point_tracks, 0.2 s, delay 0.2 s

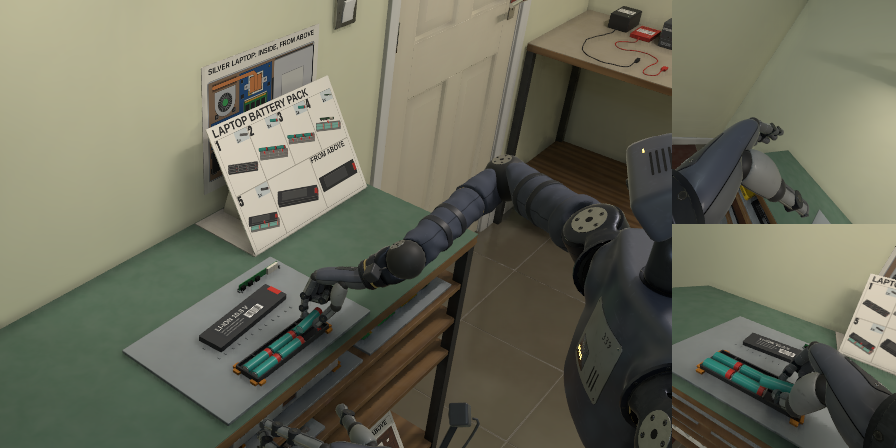R -48 180 1633, -45 85 26, -81 -51 30, 5, tips 16 33 124, 16 61 125, 6 45 63, -10 43 56, -22 42 51. L -37 250 1069, -59 -33 74, 79 -7 61, 96, tips 15 12 123, 21 -106 124, 4 -106 125, -13 -107 122, -28 -104 102. Camera 1113, 7 -83 -55
0: (338.3, 263.8, 1.602)
1: (315.5, 319.4, 1.630)
2: (305.3, 312.4, 1.637)
3: (0.016, 0.033, 0.124)
4: (0.016, 0.061, 0.125)
5: (0.006, 0.045, 0.063)
6: (-0.010, 0.043, 0.056)
7: (-0.022, 0.042, 0.051)
10: (364.0, 471.9, 0.981)
11: (341.8, 410.7, 1.104)
12: (267.3, 429.8, 1.034)
13: (0.015, 0.012, 0.123)
14: (0.021, -0.106, 0.124)
15: (0.004, -0.106, 0.125)
16: (-0.013, -0.107, 0.122)
17: (-0.028, -0.104, 0.102)

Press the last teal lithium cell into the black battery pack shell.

0: (342.5, 267.6, 1.604)
1: (319.0, 319.8, 1.644)
2: (311.4, 313.7, 1.651)
3: (0.017, 0.042, 0.122)
4: (0.017, 0.052, 0.123)
5: (0.006, 0.045, 0.062)
7: (-0.022, 0.042, 0.052)
10: (364.0, 472.1, 0.981)
11: (341.8, 410.9, 1.104)
12: (267.2, 430.1, 1.034)
